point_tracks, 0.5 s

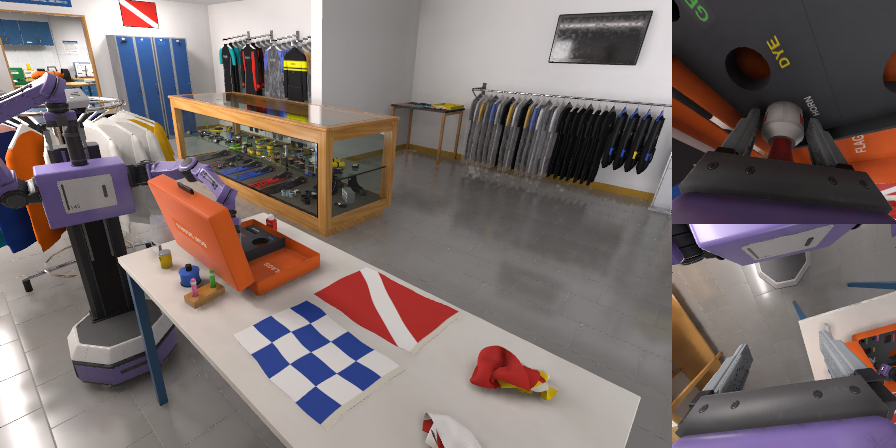R -1001 -293 1409, -2 91 41, 79 -24 56, 94. L -428 98 1505, 1 100 8, 100 -2 9, 66. Base. Camera 776, 2 -91 -41
0: (58.1, 111.3, 1.360)
1: (48.5, 146.3, 1.377)
2: (84.9, 142.7, 1.441)
10: (226.8, 217.4, 1.495)
11: (238.7, 247.2, 1.508)
12: (216.8, 247.7, 1.501)
base: (0.000, 0.000, 0.000)

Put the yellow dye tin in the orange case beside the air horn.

0: (58.0, 111.3, 1.360)
1: (48.4, 146.3, 1.377)
2: (84.8, 142.7, 1.441)
10: (225.7, 202.4, 1.480)
11: (237.7, 232.7, 1.494)
12: (215.6, 233.1, 1.486)
